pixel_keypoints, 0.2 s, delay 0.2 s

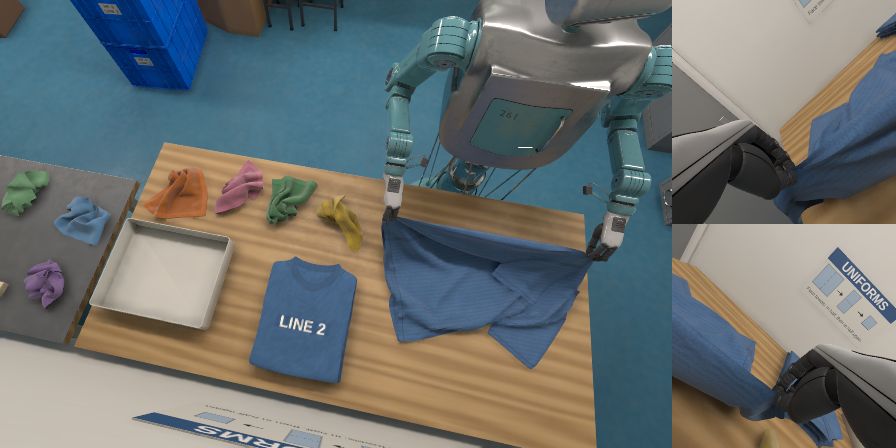R 169 -26 1129, -4 61 79, -19 77 -60, 0, tips 14 47 121, 22 54 125, 2 53 123. L 759 84 1080, -5 60 80, 19 -78 60, 0, tips 15 -43 123, 21 -57 125, 4 -56 125. Base. Camera 1982, -1 -37 -93

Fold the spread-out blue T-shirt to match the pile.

R559440546553474544552481545t506530481i497475486m502490495 L768495548742524545743532546t506466479i499526487m500512494 B500500500
